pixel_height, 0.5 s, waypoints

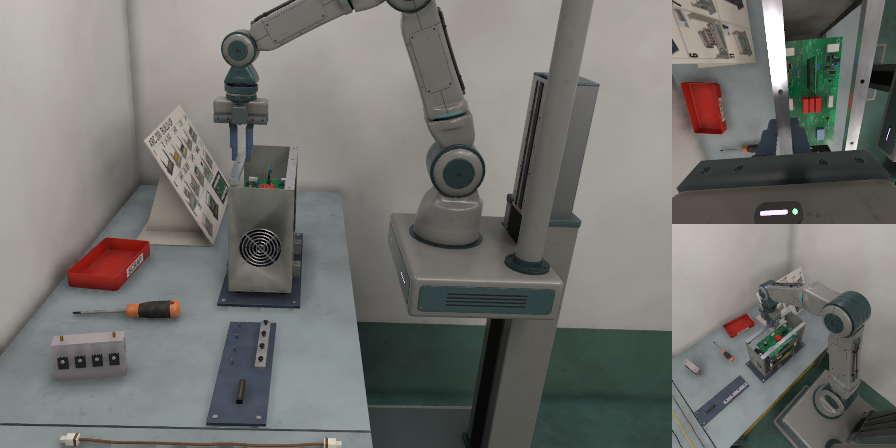R -185 370 1281, 0 100 0, 100 0 4, 18. Base. Camera 639, 2 38 93, 100 -6 0

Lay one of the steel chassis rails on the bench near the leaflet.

R241151275500500500495 B500500500
